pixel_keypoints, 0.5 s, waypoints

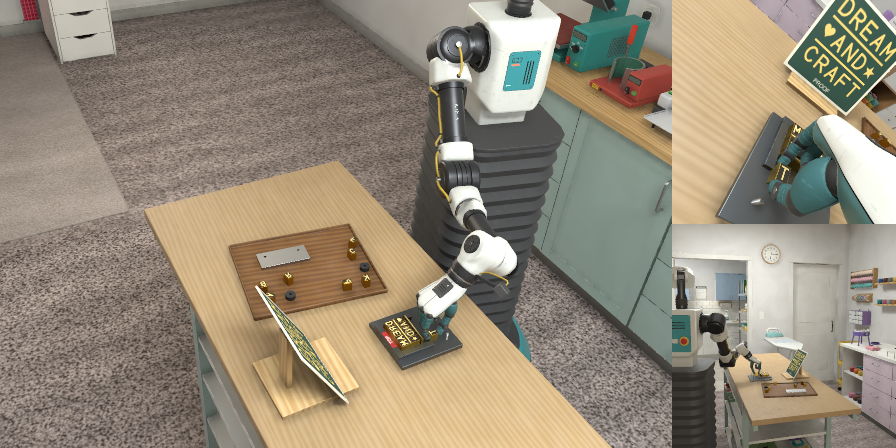R 220 245 1598, -5 79 60, -89 24 -39, 7, tips 15 32 124, 15 63 125, 7 45 63, -10 43 56, -22 42 51. Base. Camera 1204, 4 -79 -61

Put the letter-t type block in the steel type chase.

R603602500602657501590664499t500496500i500503500m500500501r500500500l501499500 B500500500
